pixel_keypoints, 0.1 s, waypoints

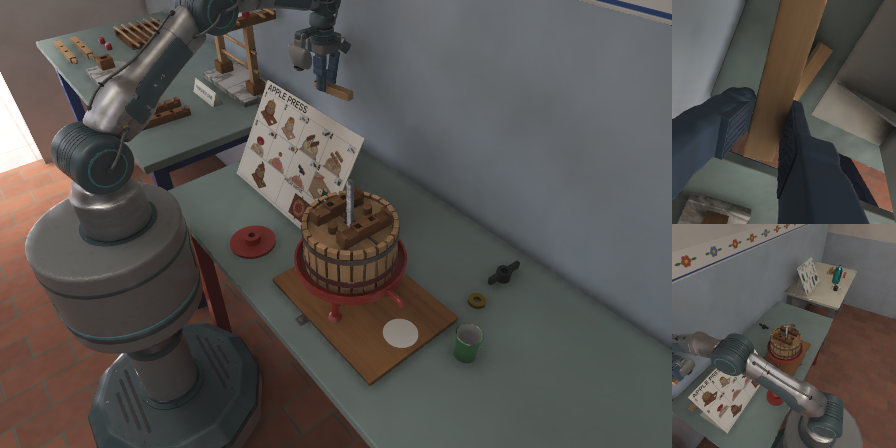R -41 -415 1502, -2 77 64, -65 48 -59, 24. Base. Camera 904, -2 -75 -66

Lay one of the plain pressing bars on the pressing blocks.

R486201448488264446484266455 B500500500
